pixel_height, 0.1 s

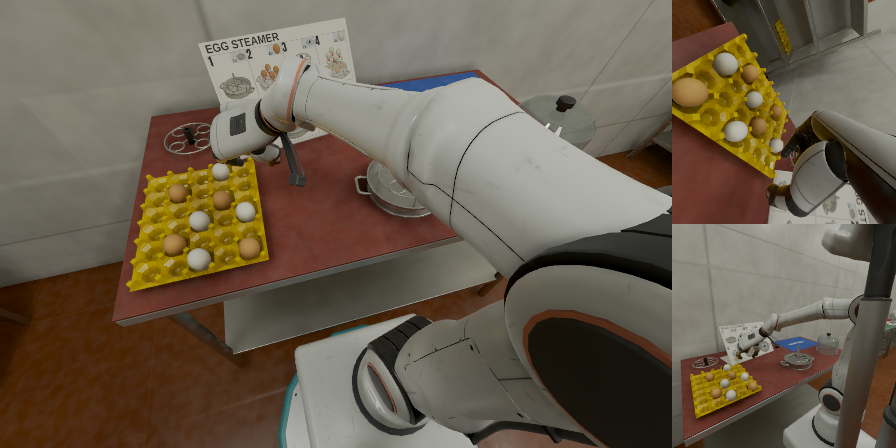R -190 437 507, -4 83 55, -100 -1 -4, 33, tips 22 28 176, 22 102 178, 9 62 104, -14 57 93, -30 56 84. Base. Camera 566, 0 80 60, 100 0 0

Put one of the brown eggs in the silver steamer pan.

R231172116503488501483t501518497i502485497m500500497r500500498l501500498
